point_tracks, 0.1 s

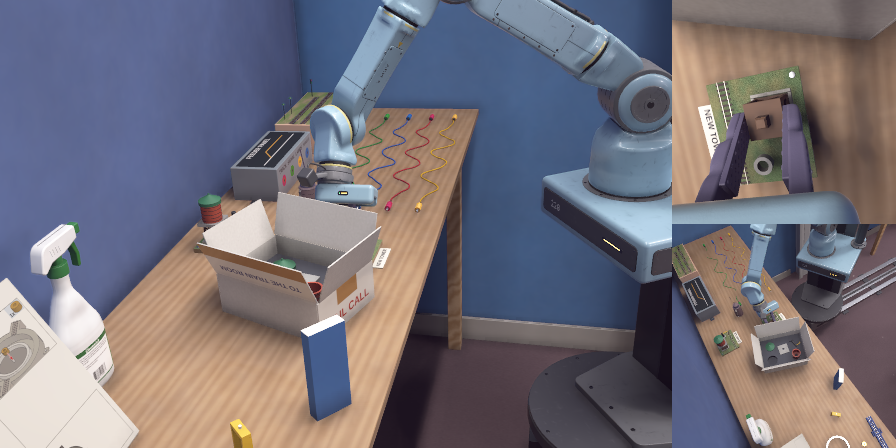R -11 18 1322, -7 99 -11, -96 -4 28, 27. Base. Camera 642, -8 -90 -44
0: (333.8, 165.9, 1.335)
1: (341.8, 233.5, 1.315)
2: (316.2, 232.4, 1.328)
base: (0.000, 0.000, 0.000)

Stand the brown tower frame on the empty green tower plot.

0: (333.7, 165.9, 1.335)
1: (344.6, 233.6, 1.313)
2: (313.4, 232.3, 1.330)
